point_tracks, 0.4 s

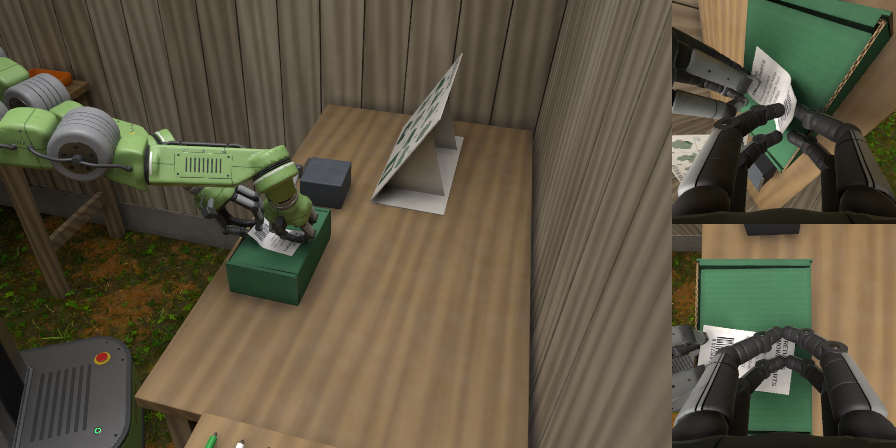R -82 15 1212, 12 44 89, 97 15 -21, 0, tips 19 -8 145, 18 5 146, -18 7 142, -18 -5 143. L -175 0 1224, 67 55 50, -74 57 36, 5, tips 18 15 146, 18 -7 143, -18 -9 145, -18 12 145. Base. Camera 1640, 0 -79 -61
0: (285.7, 203.9, 1.105)
1: (292.5, 229.4, 1.214)
2: (301.3, 230.8, 1.210)
3: (0.019, -0.008, 0.145)
4: (0.018, 0.005, 0.146)
5: (-0.018, 0.007, 0.142)
6: (-0.018, -0.005, 0.143)
10: (212.0, 190.9, 1.164)
11: (250.9, 226.2, 1.229)
12: (258.9, 219.6, 1.219)
13: (0.018, 0.015, 0.146)
14: (0.018, -0.007, 0.143)
15: (-0.018, -0.009, 0.145)
16: (-0.018, 0.012, 0.145)
base: (0.000, 0.000, 0.000)

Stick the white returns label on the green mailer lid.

0: (284.9, 208.1, 1.113)
1: (291.2, 232.6, 1.222)
2: (300.0, 234.1, 1.218)
3: (0.019, -0.005, 0.144)
4: (0.018, 0.002, 0.145)
5: (-0.018, 0.011, 0.145)
6: (-0.018, -0.006, 0.145)
10: (206.0, 181.6, 1.170)
11: (240.6, 221.4, 1.233)
12: (248.4, 216.5, 1.224)
13: (0.018, 0.012, 0.143)
14: (0.018, -0.006, 0.144)
16: (-0.018, 0.012, 0.144)
base: (0.000, 0.000, 0.001)
